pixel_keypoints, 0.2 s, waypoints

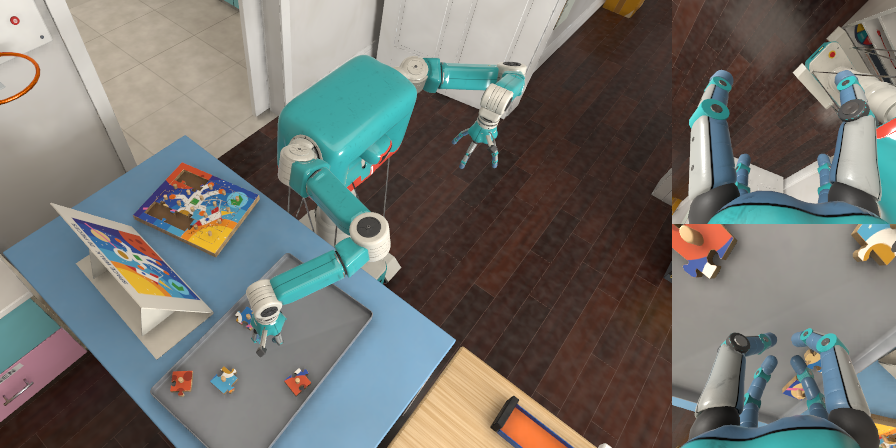R -176 292 1263, -5 56 83, -65 -65 40, 26, tips 0 -20 123, 20 0 123, 0 20 123, -20 0 123. L 435 -224 1488, -5 57 82, -65 60 -46, 126, tips 0 73 123, 73 0 123, 0 -73 123, -73 0 123. Base. Camera 1277, 5 -57 -82

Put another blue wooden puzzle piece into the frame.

R443664477451702477439678481m500501500r500500500 L648350500 B500500500
